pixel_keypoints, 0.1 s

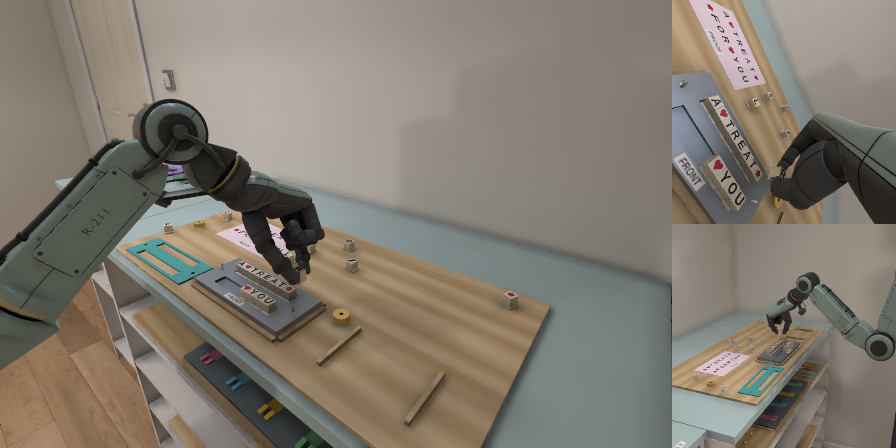R -60 69 551, 37 92 14, 51 -33 80, 3, tips 19 39 148, 21 71 151, 8 53 83, -13 50 74. Base. Camera 1220, -1 -92 -40

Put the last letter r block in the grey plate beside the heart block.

R403454533424564526432557517t500504499i500496499m500500501r500500500 B500500500
